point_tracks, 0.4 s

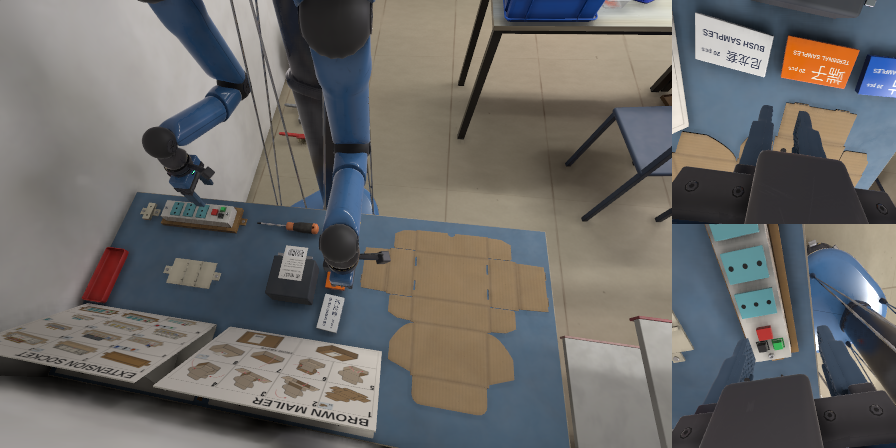R -396 -95 987, 10 44 89, 16 -89 42, 65. L 29 135 836, 10 44 89, 17 -89 42, 24. Base. Camera 921, -10 -44 -89
0: (181.6, 167.5, 0.880)
1: (197.7, 203.6, 0.969)
2: (207.0, 179.4, 1.005)
10: (342.5, 260.4, 0.729)
11: (347.6, 268.2, 0.846)
12: (345.0, 284.7, 0.827)
base: (0.000, 0.000, 0.000)

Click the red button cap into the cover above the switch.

0: (181.3, 160.2, 0.890)
1: (195.6, 200.9, 0.973)
2: (208.0, 169.0, 1.021)
10: (342.4, 260.3, 0.729)
11: (347.6, 268.2, 0.846)
12: (345.0, 284.7, 0.827)
